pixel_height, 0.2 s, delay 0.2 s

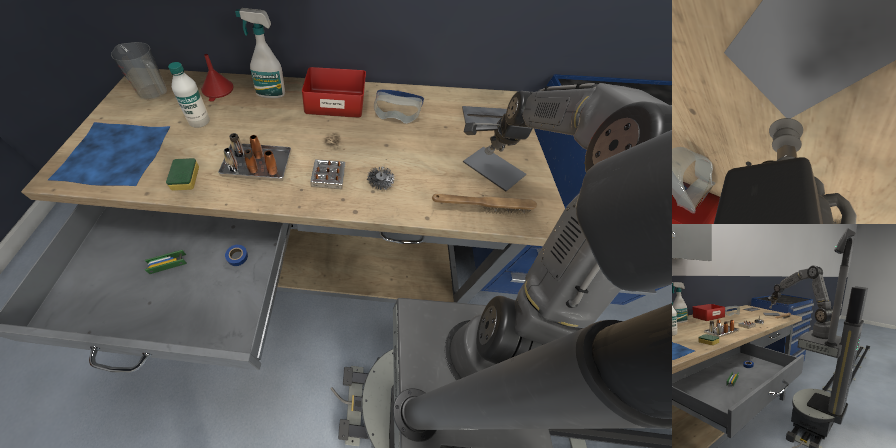R 427 589 644, 5 93 37, 12 36 -92, 40. Base. Camera 810, 0 83 56, 100 0 0

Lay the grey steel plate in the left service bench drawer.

R494158189467500504500 B500500500
